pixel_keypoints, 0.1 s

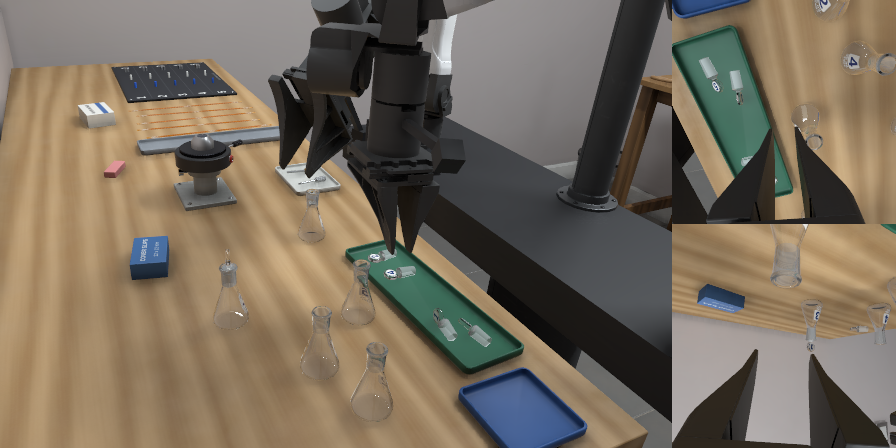R -51 -80 760, -52 80 -31, 78 30 -54, 44. L 70 20 608, -6 91 42, -95 8 -30, 18. Camera 417, 4 -88 -47

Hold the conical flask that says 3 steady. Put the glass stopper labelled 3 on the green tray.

R499316474439413492473432489 L551362448518525469555519472
